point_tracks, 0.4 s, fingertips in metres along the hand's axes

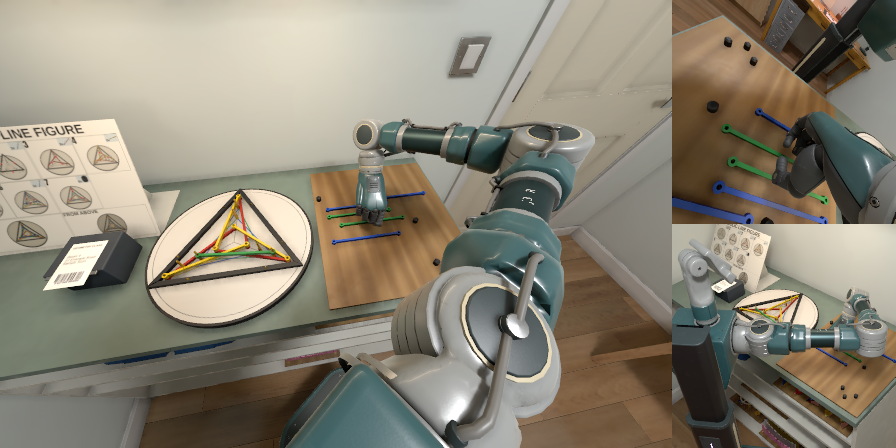R 104 -19 644, -2 56 83, 7 83 -56, 6, tips 18 32 106, 18 62 108, 6 43 74, -10 41 66, -21 39 59. Base. Head -45 51. Camera 519, 0 -63 -78
0: (378.8, 187.4, 0.544)
1: (370.6, 212.5, 0.651)
2: (372.1, 220.0, 0.636)
3 thumb: (0.018, 0.032, 0.106)
4 index: (0.018, 0.062, 0.108)
5 middle: (0.006, 0.043, 0.074)
6 ring: (-0.010, 0.041, 0.066)
7 little: (-0.021, 0.039, 0.059)
base: (0.000, 0.000, 0.000)
head: (-0.784, 0.892)

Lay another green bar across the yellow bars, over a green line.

0: (377.7, 194.7, 0.559)
1: (369.9, 218.1, 0.666)
2: (371.3, 225.5, 0.652)
3 thumb: (0.018, 0.032, 0.107)
5 middle: (0.006, 0.044, 0.073)
7 little: (-0.021, 0.039, 0.058)
head: (-0.782, 0.891)
